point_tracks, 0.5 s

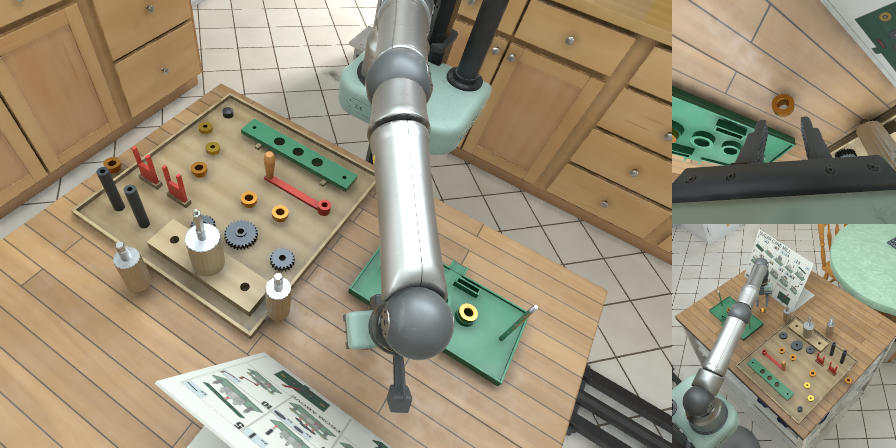R 55 166 698, -15 26 95, -99 5 -16, 40. Base. Camera 718, 10 -58 -81
0: (390.8, 326.2, 0.584)
1: (389.1, 328.0, 0.703)
2: (351.7, 331.3, 0.693)
base: (0.000, 0.000, 0.000)

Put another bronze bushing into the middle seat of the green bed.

0: (385.2, 333.8, 0.607)
1: (384.7, 334.1, 0.726)
2: (348.5, 337.7, 0.716)
